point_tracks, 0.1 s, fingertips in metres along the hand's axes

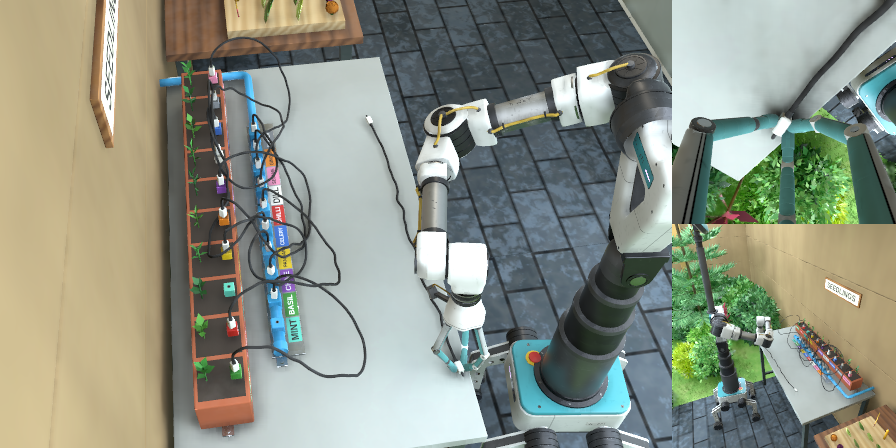R 266 304 1653, 5 79 62, 95 -22 20, 7, tips 0 -13 198, 3 8 196, -4 8 197. Base. Camera 2294, 0 -62 -78
0: (462.6, 325.8, 1.579)
1: (453.8, 367.0, 1.650)
2: (465.4, 363.8, 1.655)
3 thumb: (0.000, -0.013, 0.198)
4 index: (0.003, 0.008, 0.196)
5 middle: (-0.004, 0.008, 0.197)
base: (0.000, 0.000, 0.000)

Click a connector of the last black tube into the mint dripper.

0: (458.8, 319.0, 1.601)
1: (446.8, 370.6, 1.644)
2: (471.6, 360.5, 1.667)
3 thumb: (0.000, 0.019, 0.183)
4 index: (-0.028, -0.016, 0.176)
5 middle: (0.028, -0.017, 0.176)
